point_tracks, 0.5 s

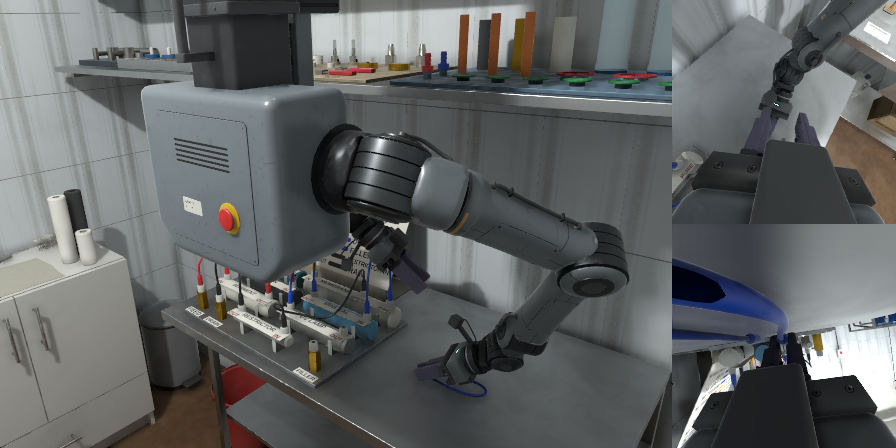R 199 338 1216, -72 37 59, -50 32 -81, 12. L 176 119 1106, 71 70 4, -29 35 -89, 36. Base. Camera 1615, -3 -94 -35
0: (466.9, 359.1, 1.145)
1: (424.2, 366.6, 1.228)
2: (419.1, 374.2, 1.203)
10: (378.4, 239.9, 1.101)
11: (417.0, 286.2, 1.080)
12: (421.1, 274.3, 1.131)
base: (0.000, 0.000, 0.000)

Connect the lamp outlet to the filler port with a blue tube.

0: (472.4, 328.0, 1.111)
1: (429.4, 341.3, 1.193)
2: (424.6, 343.4, 1.177)
10: (378.6, 239.9, 1.101)
11: (417.3, 286.2, 1.080)
12: (421.4, 274.2, 1.131)
